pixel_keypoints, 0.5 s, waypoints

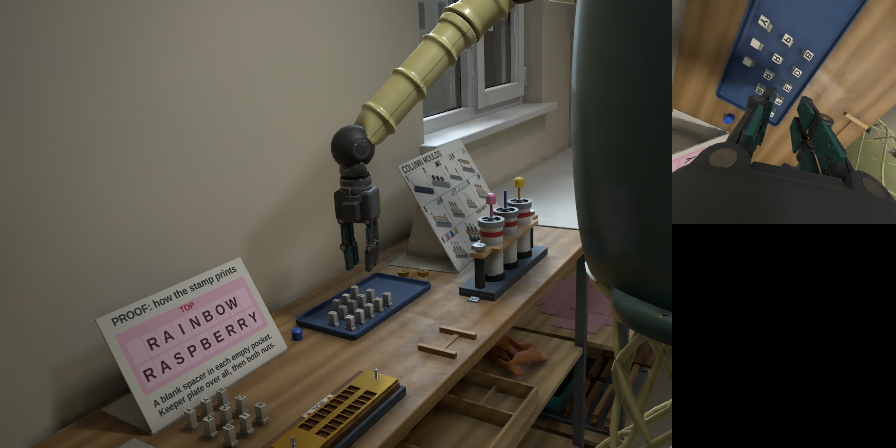R 53 71 1275, 9 96 27, 92 3 -39, 30. Camera 558, -8 -96 -27

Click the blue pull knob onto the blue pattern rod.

R451549472448630476467636469
